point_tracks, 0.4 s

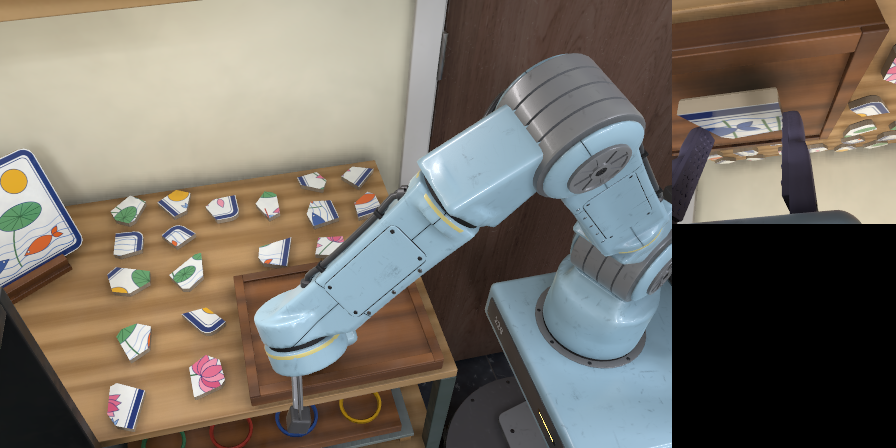R -63 167 854, -14 29 95, -94 25 -22, 54. Base. Camera 1648, -1 -69 -73
0: (295.0, 337.2, 0.741)
1: (314.1, 340.6, 0.862)
2: (260.9, 356.6, 0.846)
base: (0.000, 0.000, 0.000)

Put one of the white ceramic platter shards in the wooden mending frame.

0: (296.5, 339.7, 0.744)
1: (314.0, 343.1, 0.865)
2: (263.7, 358.3, 0.850)
